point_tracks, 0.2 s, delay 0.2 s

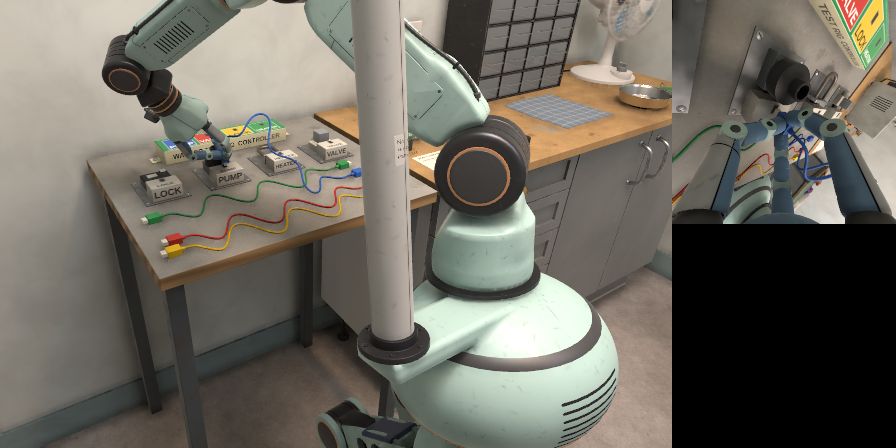R -235 -146 1091, 45 47 76, 71 -70 2, 7, tips 0 -6 143, 13 3 146, -15 4 146. Base. Camera 1317, 3 -86 -52
0: (179.5, 113.7, 1.000)
1: (214.1, 155.6, 1.091)
2: (223.8, 146.2, 1.092)
3: (0.000, -0.006, 0.143)
4: (0.013, 0.003, 0.146)
5: (-0.015, 0.004, 0.146)
base: (0.000, 0.000, 0.000)

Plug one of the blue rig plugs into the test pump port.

0: (180.2, 118.9, 1.006)
1: (215.7, 159.1, 1.097)
2: (222.8, 152.3, 1.097)
3: (0.000, -0.004, 0.141)
4: (-0.011, -0.001, 0.133)
5: (0.009, 0.000, 0.133)
